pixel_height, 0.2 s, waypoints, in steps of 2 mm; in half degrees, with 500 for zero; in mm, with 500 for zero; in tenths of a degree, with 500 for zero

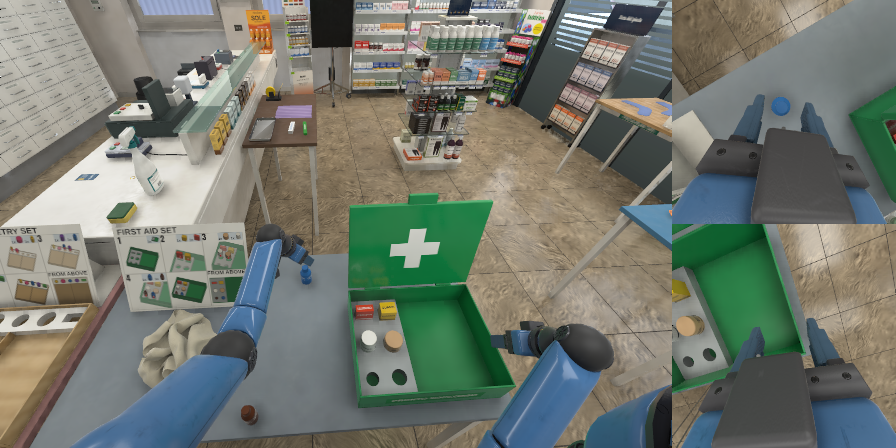R 433 674 290, 4 91 42, 100 0 -9, 62. L -115 727 609, 29 87 40, 81 0 -59, 54. Base. Camera 1647, 0 68 73, 100 0 0

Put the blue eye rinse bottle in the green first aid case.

R509342487500498500500 L303259452500499500500 B500500500
